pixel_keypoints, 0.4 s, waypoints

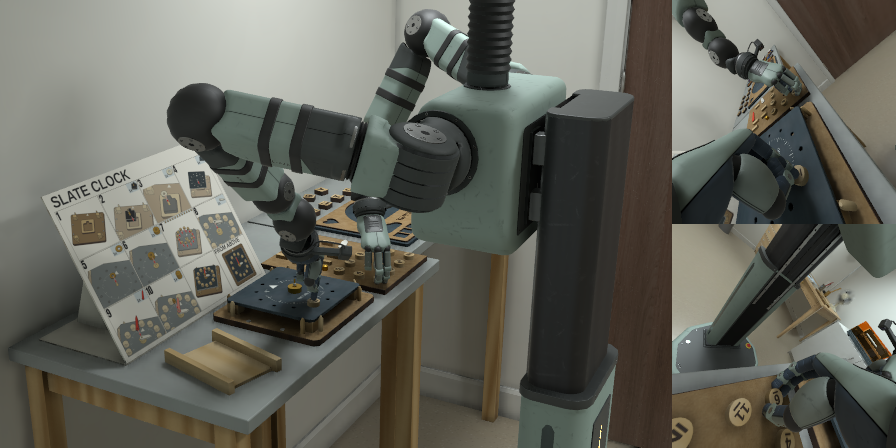R 84 100 1844, 1 94 34, 11 33 -94, 17, tips 13 23 105, 20 52 105, 6 53 105, -8 34 55. L -41 124 1678, -1 94 35, -15 35 -93, 0, tips 18 -37 67, 15 -36 103, 5 -36 62, -8 -34 55. Base. Camera 741, 0 -94 -34

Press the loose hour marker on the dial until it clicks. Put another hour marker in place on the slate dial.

R543482499541567494543573503t500507498i499495499m499497499r500500497 L476506498475605497477598497t500500500i499493502m500500500r500500500 B500500500
